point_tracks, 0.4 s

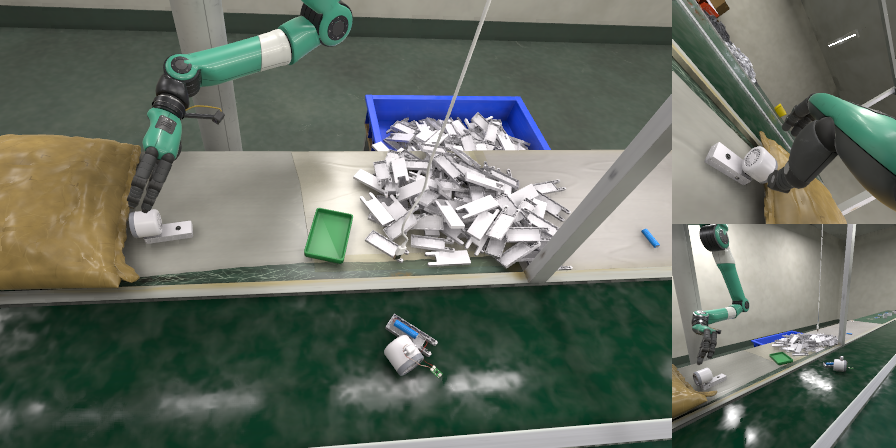R -383 -62 845, -43 87 25, 23 37 -90, 84, tips 21 6 153, 30 110 155, 6 110 154. Camera 1532, 7 -61 -79
0: (166.4, 138.3, 0.816)
1: (151.6, 185.3, 0.892)
2: (142.3, 200.6, 0.798)
3: (0.021, 0.006, 0.153)
4: (0.030, 0.110, 0.155)
5: (0.006, 0.110, 0.154)

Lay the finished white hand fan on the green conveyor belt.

0: (163.4, 140.2, 0.820)
1: (148.8, 187.0, 0.895)
2: (140.1, 201.9, 0.806)
3: (0.021, 0.010, 0.153)
4: (0.030, 0.106, 0.155)
5: (0.006, 0.105, 0.154)
